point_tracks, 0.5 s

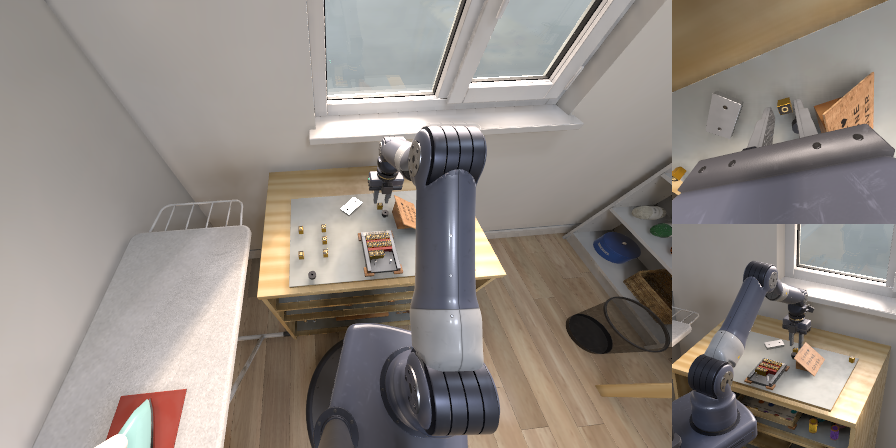R 167 -90 879, 0 58 82, 100 -3 2, 30. Base. Head 15 55. Camera 724, 0 -57 -82
0: (385.6, 174.5, 0.781)
1: (373.2, 198.8, 0.878)
2: (386.7, 198.4, 0.879)
base: (0.000, 0.000, 0.000)
head: (0.260, 0.958)

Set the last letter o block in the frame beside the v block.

0: (384.9, 177.9, 0.792)
1: (375.2, 201.4, 0.890)
2: (383.7, 201.2, 0.891)
